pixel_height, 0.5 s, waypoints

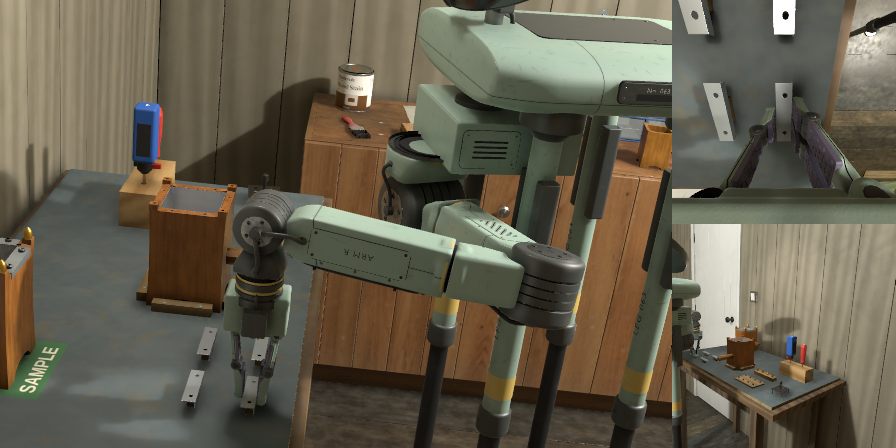R -39 767 1206, 0 100 0, 100 0 -4, 18. Base. Camera 816, 4 39 92, 99 -10 0

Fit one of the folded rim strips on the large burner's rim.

R243259173500500500495 B500500500
